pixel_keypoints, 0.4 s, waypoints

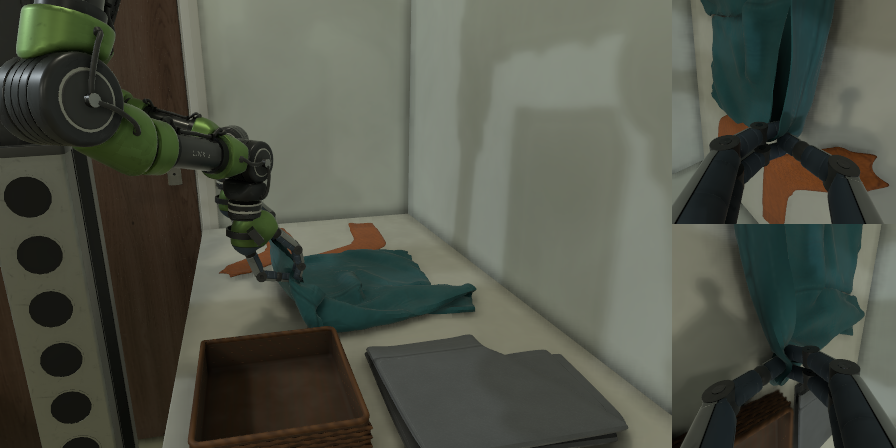R -85 96 953, 57 73 39, 77 -64 7, 0, tips 0 -7 141, 12 9 145, -12 8 145. L -163 27 1194, 56 73 40, -77 64 -8, 0, tips 0 2 141, 12 -7 145, -12 -2 143. Base. Camera 469, -3 -96 -28

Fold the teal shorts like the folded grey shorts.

R404530501439604501447594501t500515492i500485492m500486493 L390478501418539501424531501t500487493i500516492m500511495 B500500500
